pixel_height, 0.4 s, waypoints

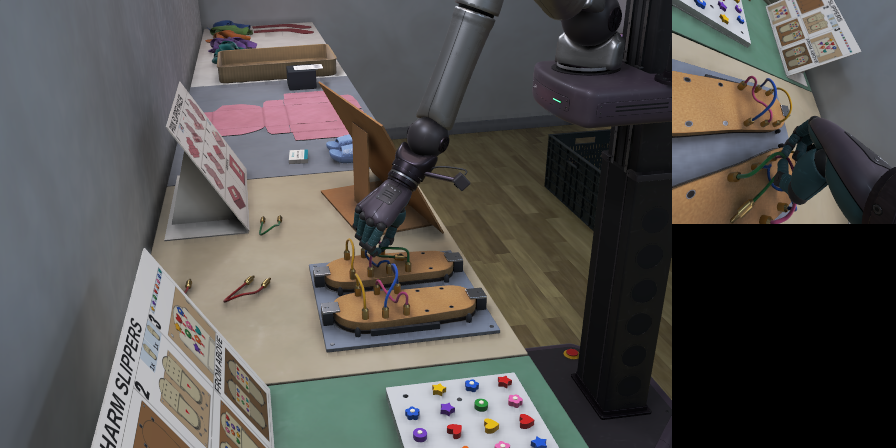R 51 612 1194, -21 97 12, -61 -4 -79, 0, tips 17 36 107, 19 53 109, 7 43 74, -10 40 66, -21 39 60. Base. Camera 689, -2 42 91, 100 4 0

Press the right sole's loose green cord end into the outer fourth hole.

Rt502518489i503483488m500500498r500500497l500501497
